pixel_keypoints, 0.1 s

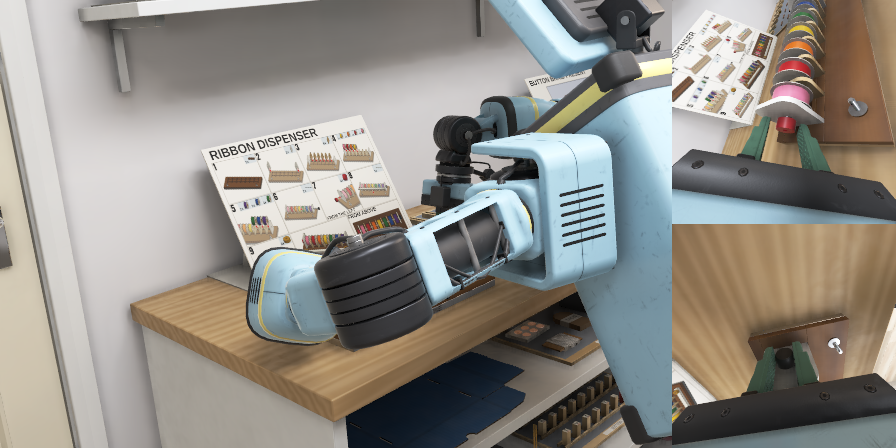R 209 42 1472, -6 99 13, 67 14 -73, 25. L -39 123 1260, 18 13 97, 46 87 -20, 38. Base. Camera 523, -8 -96 -28

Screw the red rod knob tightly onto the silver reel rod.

R615438501603530498617535504 L451591506483632498466593504 B500500500
